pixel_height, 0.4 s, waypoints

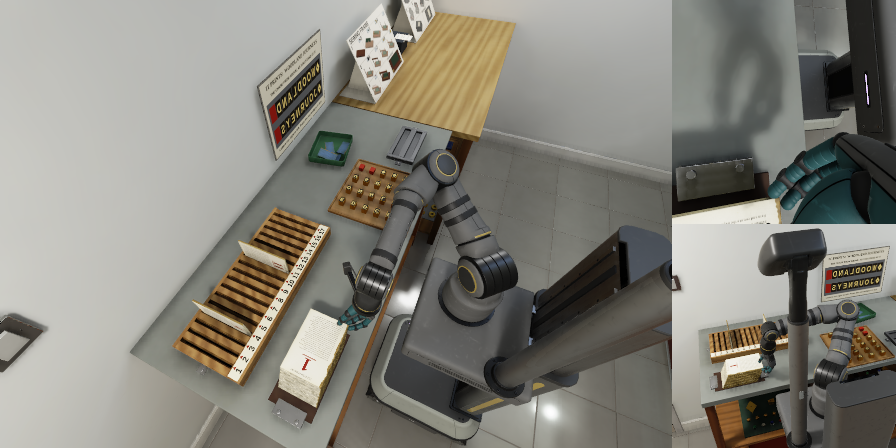R -3 793 270, -69 69 -20, 69 72 11, 22, tips 13 22 104, 18 56 106, 4 57 105. Base. Camera 887, -3 81 59, 100 4 0

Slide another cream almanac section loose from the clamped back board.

R343325094520500505499t499500501i500500500m500499500 B500500500
